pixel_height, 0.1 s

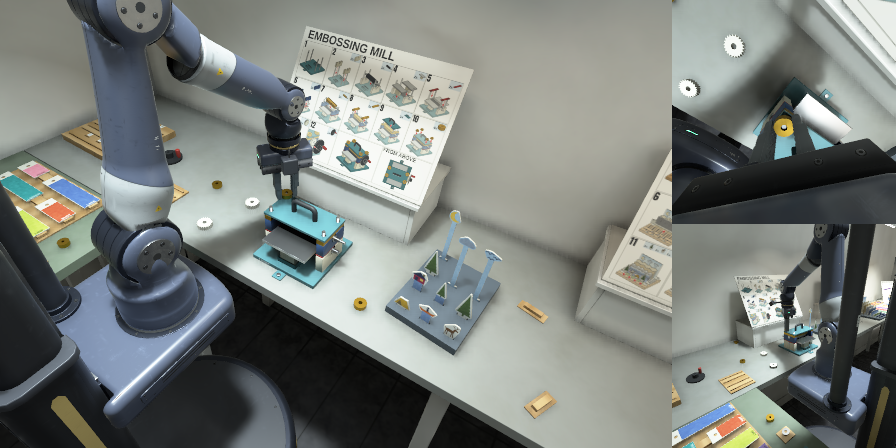R -83 587 763, 0 100 1, 93 -1 37, 25. Base. Camera 702, 3 66 75, 100 -5 0

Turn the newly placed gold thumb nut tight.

R285191116500555500490 B500500500
